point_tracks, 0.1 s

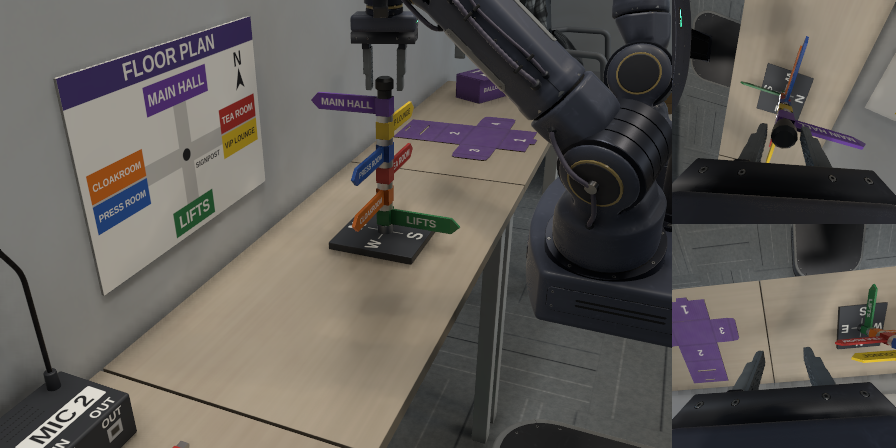R 268 -365 1422, 4 90 44, -43 41 -80, 52. L 87 -252 1216, 4 89 44, -97 -6 21, 45. Base. Camera 1381, -4 -90 -44
0: (466.2, -11.9, 1.369)
1: (468.2, 44.8, 1.451)
2: (458.4, 52.0, 1.393)
10: (383.4, 12.5, 1.163)
11: (366.0, 81.5, 1.223)
12: (401.8, 82.2, 1.209)
base: (0.000, 0.000, 0.000)

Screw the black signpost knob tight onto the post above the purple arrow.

0: (466.1, -11.9, 1.369)
1: (468.1, 44.8, 1.451)
2: (458.3, 52.0, 1.393)
10: (382.9, 12.9, 1.164)
11: (365.3, 82.4, 1.221)
12: (401.5, 82.0, 1.213)
